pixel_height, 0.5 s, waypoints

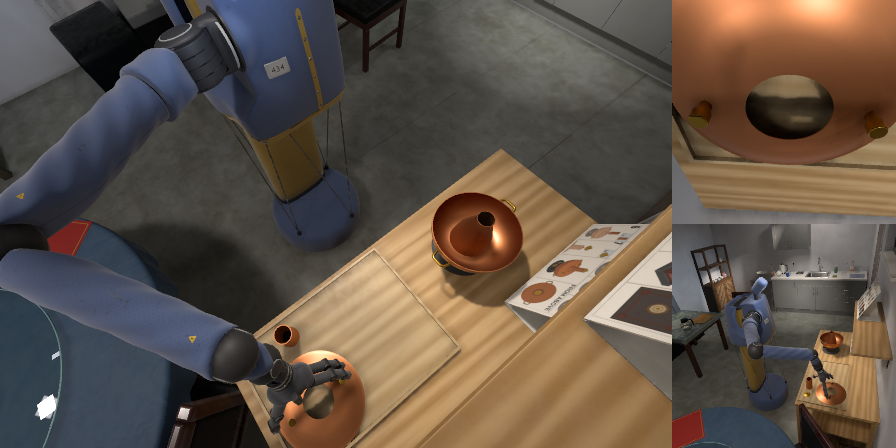R -133 900 -88, 25 91 -32, 80 0 60, 152, tips 0 -110 165, 15 108 166, -15 109 166. Base. Camera 978, -7 91 41, 100 8 0

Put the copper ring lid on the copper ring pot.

R315401054499499499500t500500500i500500500m500500500
